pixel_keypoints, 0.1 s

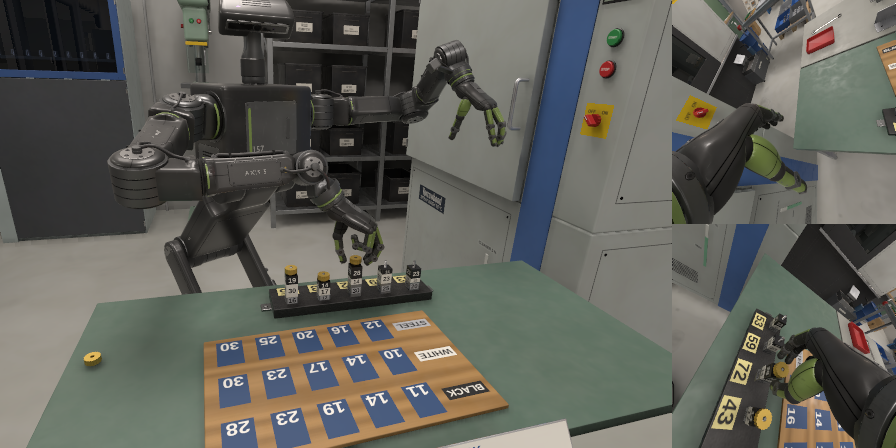R 41 72 885, -4 94 33, 100 1 7, 35, tips 15 22 124, 24 72 125, 6 72 125, -10 40 64, -22 39 58. L 349 -218 1049, -4 94 34, -71 -26 65, 96, tips 15 12 123, 21 -106 124, 4 -106 125, -13 -107 122, -28 -104 102. Base. Camera 480, 3 -94 -34

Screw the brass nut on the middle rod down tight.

R521468498508551491529547508t499499500i500500500m500500500r500500501l501500502 L642297500615367500657376500 B500500500
